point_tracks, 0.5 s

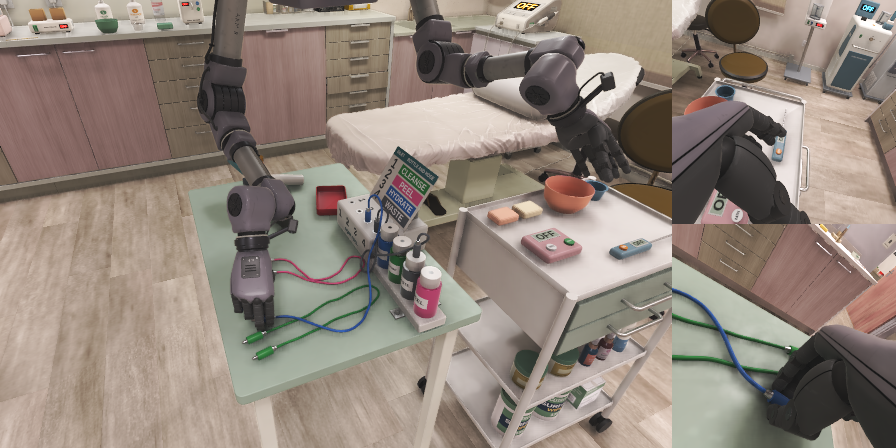R -138 182 809, -1 83 56, 14 55 -82, 13, tips 15 31 124, 21 59 126, 5 60 125, -11 40 66, -27 38 60. L 528 -97 780, 36 93 -10, -68 19 -71, 96, tips 15 12 123, 26 -105 124, 5 -106 125, -16 -106 122, -40 -102 103. Base. Camera 623, 0 -82 -57
0: (259.9, 268.8, 0.742)
1: (265.1, 309.4, 0.822)
2: (265.2, 321.9, 0.795)
3: (0.015, 0.031, 0.124)
4: (0.021, 0.059, 0.126)
5: (0.005, 0.060, 0.125)
6: (-0.011, 0.040, 0.066)
7: (-0.027, 0.038, 0.060)
10: (586.3, 115.0, 0.792)
11: (606.3, 175.0, 0.739)
12: (618.6, 169.1, 0.821)
13: (0.015, 0.012, 0.123)
14: (0.026, -0.105, 0.124)
15: (0.005, -0.106, 0.125)
16: (-0.016, -0.106, 0.122)
17: (-0.040, -0.102, 0.103)
base: (0.000, 0.000, 0.000)

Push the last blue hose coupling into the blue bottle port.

0: (259.8, 269.2, 0.743)
1: (265.0, 311.9, 0.819)
2: (265.0, 319.4, 0.803)
3: (0.018, 0.061, 0.112)
4: (0.020, 0.042, 0.119)
5: (0.005, 0.044, 0.118)
6: (-0.011, 0.040, 0.063)
7: (-0.027, 0.038, 0.056)
10: (586.0, 115.0, 0.793)
11: (605.9, 175.0, 0.740)
12: (618.2, 169.0, 0.822)
